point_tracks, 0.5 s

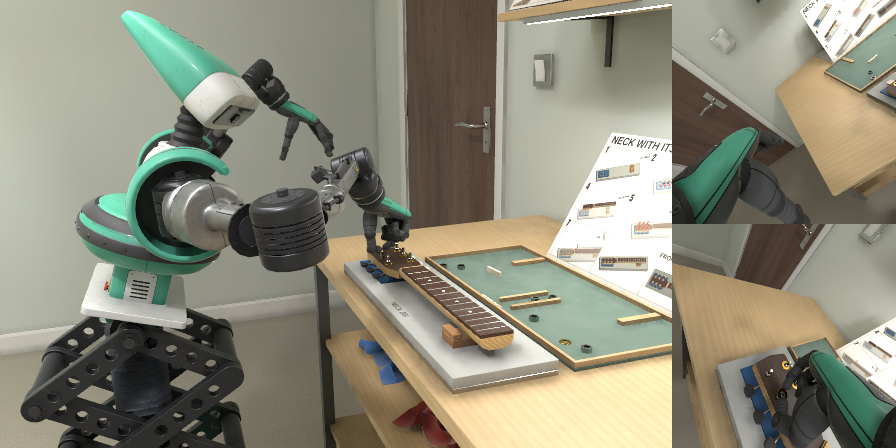R 95 60 1257, 5 97 24, 65 -21 73, 4, tips 18 33 107, 18 60 108, 7 44 65, -10 42 58, -21 41 52. L -73 -173 1542, 5 97 25, -96 11 -24, 96, tips 15 12 123, 21 -106 124, 4 -106 125, -13 -107 122, -28 -104 102. Base. Camera 432, -5 -97 -25
0: (380.6, 194.2, 1.228)
1: (378.8, 254.2, 1.248)
2: (386.0, 251.2, 1.266)
3: (0.018, 0.033, 0.107)
4: (0.018, 0.060, 0.108)
5: (0.007, 0.044, 0.065)
6: (-0.010, 0.042, 0.058)
7: (-0.021, 0.041, 0.052)
10: (302.6, 103.6, 1.512)
11: (282.3, 154.8, 1.528)
12: (328.2, 151.0, 1.556)
13: (0.015, 0.012, 0.123)
14: (0.021, -0.106, 0.124)
15: (0.004, -0.106, 0.125)
16: (-0.013, -0.107, 0.122)
17: (-0.028, -0.104, 0.102)
base: (0.000, 0.000, 0.000)

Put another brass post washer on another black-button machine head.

0: (380.4, 198.8, 1.231)
1: (379.3, 258.3, 1.252)
2: (385.1, 255.8, 1.267)
3: (0.018, 0.035, 0.105)
4: (0.019, 0.055, 0.105)
5: (0.007, 0.045, 0.065)
6: (-0.010, 0.041, 0.058)
7: (-0.021, 0.040, 0.053)
10: (302.6, 103.5, 1.512)
11: (282.3, 154.7, 1.528)
12: (328.2, 150.9, 1.556)
